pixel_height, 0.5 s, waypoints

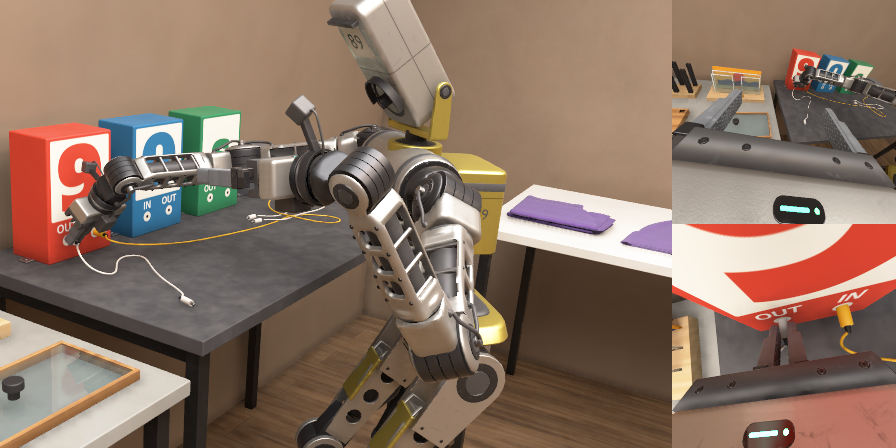R -511 524 1522, -57 77 30, 47 0 88, 11. L -107 227 981, -73 16 66, 67 2 74, 110. Base. Camera 580, 2 28 96, 100 -9 0

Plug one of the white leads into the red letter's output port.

R074236056501499500513 L240171353 B500500500
